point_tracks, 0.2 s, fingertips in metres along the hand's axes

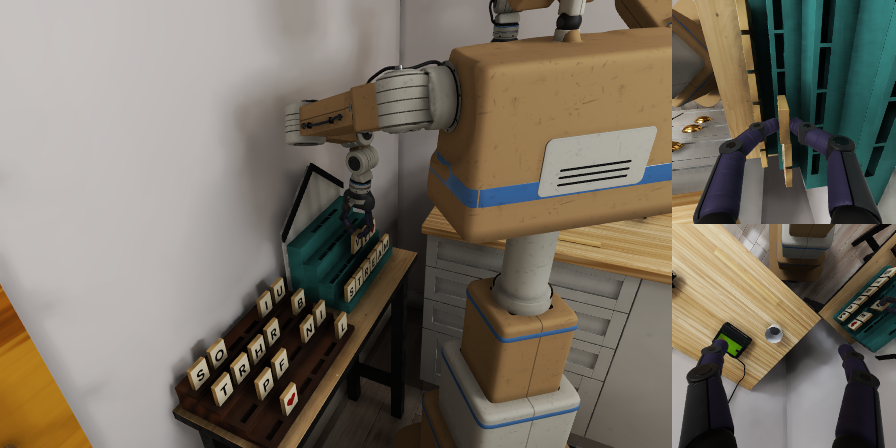R 431 -340 1188, 6 86 51, -98 14 -12, 126, tips 0 -74 146, 0 74 147. L 59 27 1302, -4 83 55, -88 -29 37, 7, tips 0 12 145, 0 -11 146. Base. Camera 1646, -6 -86 -51
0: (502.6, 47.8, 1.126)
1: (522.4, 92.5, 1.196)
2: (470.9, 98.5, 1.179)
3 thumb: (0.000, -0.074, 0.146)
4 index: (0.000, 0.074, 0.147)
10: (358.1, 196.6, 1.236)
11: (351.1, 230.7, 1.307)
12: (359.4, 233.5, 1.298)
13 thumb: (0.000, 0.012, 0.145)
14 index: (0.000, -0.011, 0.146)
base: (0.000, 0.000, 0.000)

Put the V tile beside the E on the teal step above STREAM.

0: (502.6, 47.9, 1.127)
1: (522.3, 92.6, 1.197)
2: (470.9, 98.6, 1.179)
10: (359.9, 196.4, 1.252)
11: (353.8, 230.3, 1.323)
12: (359.9, 232.4, 1.315)
13 thumb: (0.000, 0.003, 0.142)
14 index: (0.000, 0.003, 0.140)
